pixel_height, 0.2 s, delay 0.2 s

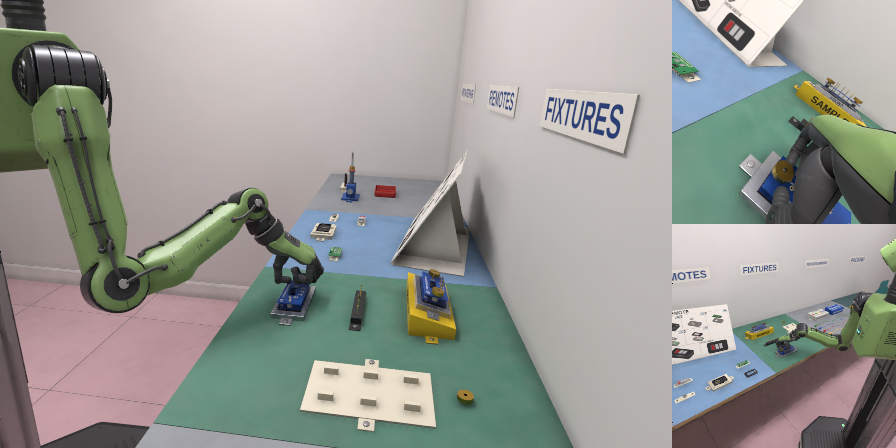R -69 449 910, -1 100 8, 100 0 6, 15, tips 17 25 106, 17 68 107, 6 44 73, -10 40 66. Base. Camera 475, 1 31 95, 100 -4 0

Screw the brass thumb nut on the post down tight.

R297285026482475498502t500499500i500501500m500500501r500501500 B500500500
